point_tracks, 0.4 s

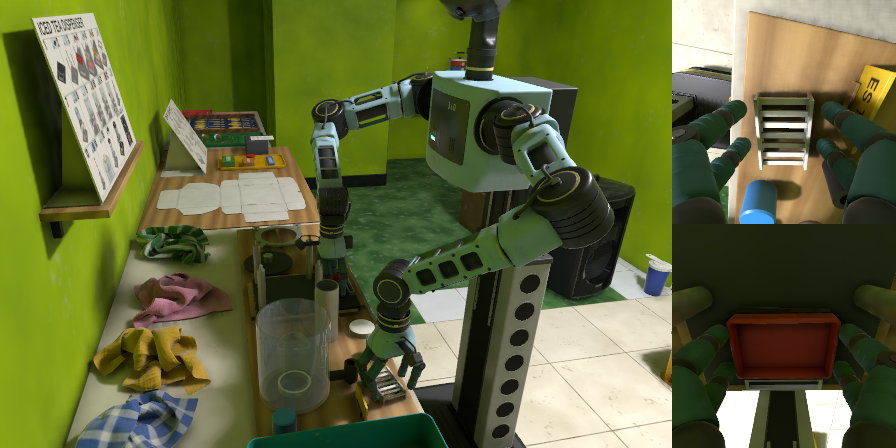R -13 147 1292, -1 92 40, -22 -40 89, 90, tips 19 -53 132, 19 53 131, -19 53 132, -19 -53 132. L 102 304 967, -2 92 40, -92 14 -36, 60, tips 18 38 131, 19 -38 131, -19 -38 131, -19 38 131. Base. Camera 1484, 2 -92 -40
0: (330.6, 237.9, 1.244)
1: (334.7, 291.1, 1.243)
2: (325.8, 269.9, 1.341)
3: (0.019, -0.053, 0.132)
4: (0.019, 0.053, 0.131)
5: (-0.019, 0.053, 0.132)
6: (-0.019, -0.053, 0.132)
10: (391.8, 329.3, 0.918)
11: (369.1, 386.6, 0.952)
12: (406.2, 375.9, 0.981)
13: (0.018, 0.038, 0.131)
14: (0.019, -0.038, 0.131)
15: (-0.019, -0.038, 0.131)
16: (-0.019, 0.038, 0.131)
base: (0.000, 0.000, 0.000)

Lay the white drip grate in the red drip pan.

0: (331.3, 212.3, 1.220)
1: (335.8, 267.2, 1.216)
2: (326.2, 246.2, 1.320)
3: (0.019, -0.056, 0.132)
4: (0.019, 0.056, 0.132)
5: (-0.019, 0.056, 0.132)
6: (-0.019, -0.056, 0.132)
10: (391.8, 331.9, 0.921)
11: (375.7, 387.0, 0.960)
12: (399.5, 380.2, 0.979)
13: (0.018, 0.029, 0.131)
14: (0.019, -0.028, 0.131)
15: (-0.019, -0.028, 0.131)
16: (-0.019, 0.028, 0.131)
